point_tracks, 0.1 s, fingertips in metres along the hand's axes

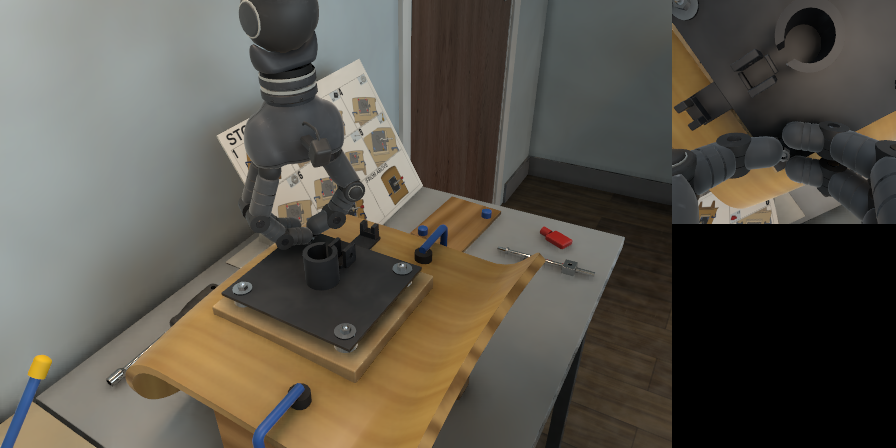R -36 13 707, 7 84 54, -93 25 -26, 0, tips 0 -13 159, 15 8 159, -15 12 161. Base. Camera 625, -7 -84 -54
0: (294.9, 144.1, 0.642)
1: (313.7, 231.1, 0.710)
2: (298.0, 235.4, 0.705)
3 thumb: (0.000, -0.013, 0.159)
4 index: (0.015, 0.008, 0.159)
5 middle: (-0.015, 0.012, 0.161)
base: (0.000, 0.000, 0.000)

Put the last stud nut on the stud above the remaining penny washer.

0: (292.5, 144.5, 0.642)
1: (311.7, 233.2, 0.707)
2: (295.5, 233.9, 0.708)
3 thumb: (0.000, -0.011, 0.157)
5 middle: (-0.015, 0.006, 0.158)
